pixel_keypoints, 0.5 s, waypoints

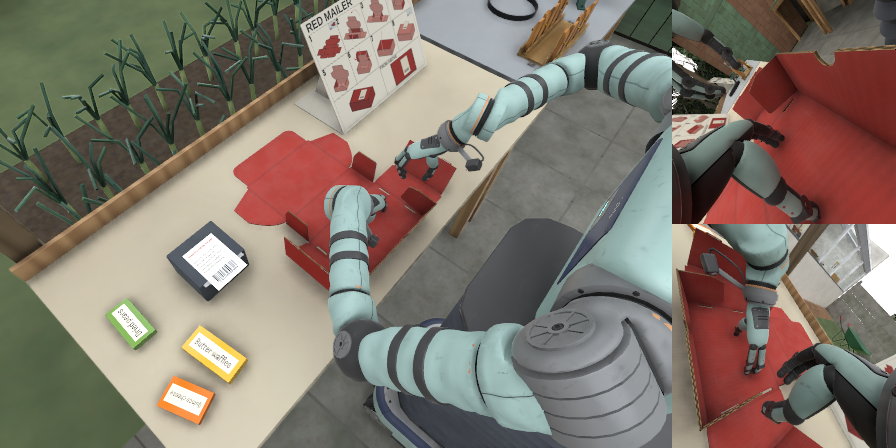R 177 -110 920, -3 56 83, -98 -18 9, 35, tips 13 16 104, 18 63 105, 3 63 105. L 80 -9 978, -10 46 88, -67 63 -40, 81, tips 13 9 102, 18 -88 104, 3 -89 105. Base. Camera 829, 3 -54 -84

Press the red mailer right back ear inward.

R573347523574406525554410514t500501500i500499500m500498500 L541457512517517508544479510t501496500i500500500m501500502 B500500500
